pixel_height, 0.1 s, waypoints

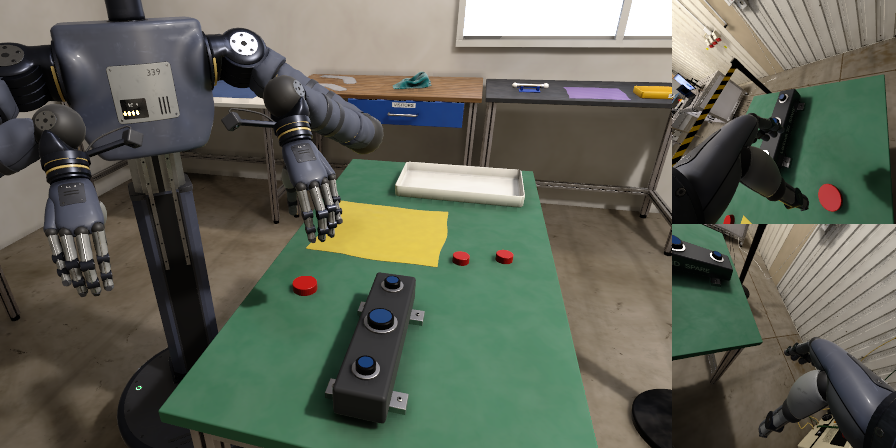R -375 376 613, 0 100 0, 42 0 -91, 96, tips 15 -12 123, 21 106 124, 4 106 125, -13 107 122, -28 104 102. L -67 363 724, 0 100 0, -41 0 91, 96, tips 15 10 124, 21 -103 125, 4 -104 125, -12 -105 122, -28 -103 103. Base. Camera 542, -1 46 89, 100 3 0

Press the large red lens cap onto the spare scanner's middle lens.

R102264166 L302228159500511500479t500485501i500514501m500512500r500512500l500509504 B500500500
